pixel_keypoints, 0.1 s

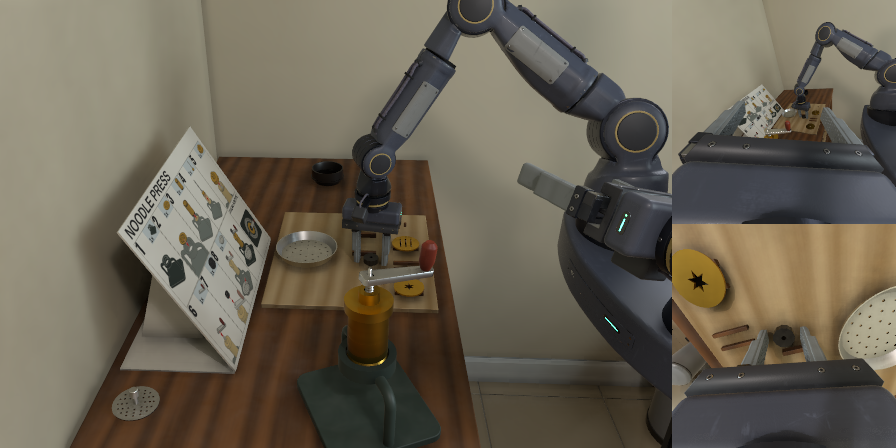R 71 68 1305, 0 87 50, -97 -11 21, 46. L 233 -37 615, -39 -39 83, 88 9 46, 110. Base. Camera 731, 0 -87 -50

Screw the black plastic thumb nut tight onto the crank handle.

R535471500543550503525547498 L843517500785453500690428500 B500500500
